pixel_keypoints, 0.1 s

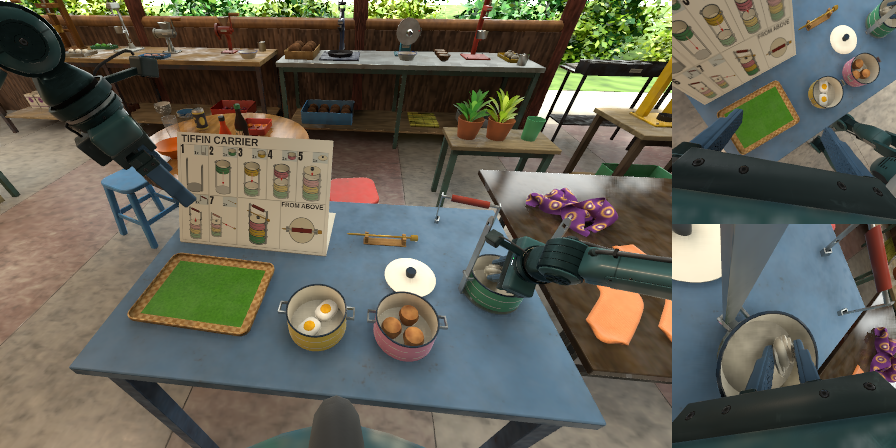R 370 108 666, 2 23 97, 42 -88 20, 28. L -255 -67 449, 31 56 77, 64 48 -60, 109. Base. Head 0 40. Camera 1389, 0 -77 -64

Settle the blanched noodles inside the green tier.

R690563504656581505659555503 L266338501 B500500500 E500500
